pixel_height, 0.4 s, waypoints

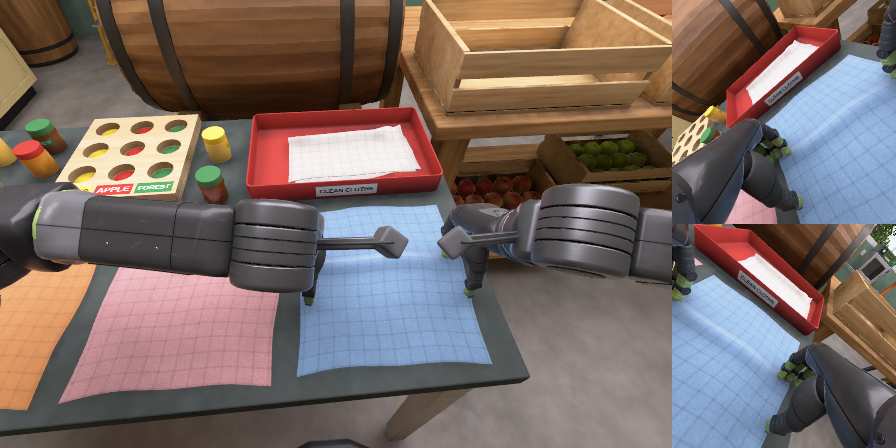R 183 423 271, -2 100 -3, -12 3 99, 55, tips 11 -2 124, 21 66 126, 4 71 127, -12 66 122, -28 68 109. L -32 423 259, 3 100 -3, 3 -3 -100, 54, tips 11 2 124, 21 -66 125, 3 -70 126, -12 -66 122, -28 -68 109. Base. Head -3 42. Camera 445, 1 78 63, 100 -1 0

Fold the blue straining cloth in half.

R454261022500500500510t504507500i500522500m500516498r500522500l499521500 L311268022500500500512t504494500i500478500m501482499r500480500l499479500 B500500500
